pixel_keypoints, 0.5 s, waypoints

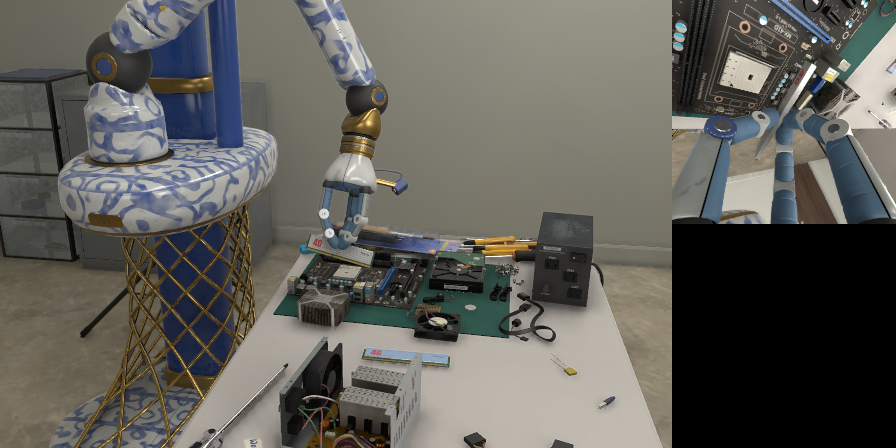R 6 29 1184, -19 98 -8, -26 -13 -96, 1, tips 0 -14 146, 7 3 146, -4 3 146. Camera 497, -1 -94 -33

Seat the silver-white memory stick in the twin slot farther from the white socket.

R525413498516509535512514536t500512494i485492490m516490488
